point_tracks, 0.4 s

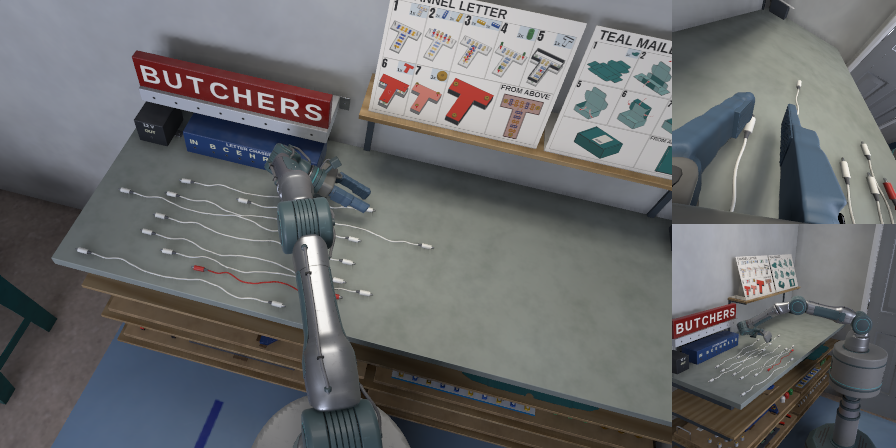R 75 -50 1487, 86 45 24, -18 71 -68, 37. Base. Camera 1255, 7 -57 -82
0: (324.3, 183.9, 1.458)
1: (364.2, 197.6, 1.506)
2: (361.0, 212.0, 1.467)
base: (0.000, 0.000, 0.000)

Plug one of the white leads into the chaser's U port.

0: (324.3, 182.0, 1.496)
1: (363.7, 193.4, 1.543)
2: (361.9, 206.8, 1.504)
